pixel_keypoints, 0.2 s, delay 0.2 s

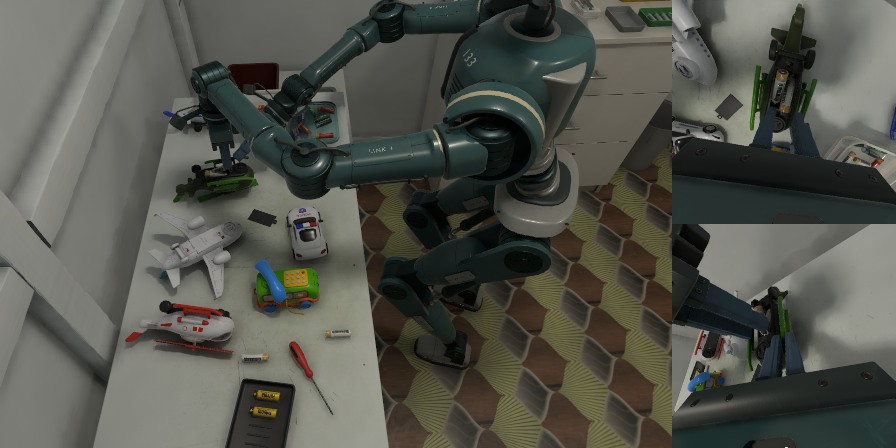R -235 -167 1133, -68 73 7, -29 -35 89, 6. L -255 -153 1086, -3 64 77, -25 -75 61, 24. Base. Camera 1614, 0 -62 -79

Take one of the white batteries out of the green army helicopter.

R436341500404397503402394497 L382340502389393502391412502 B500500500
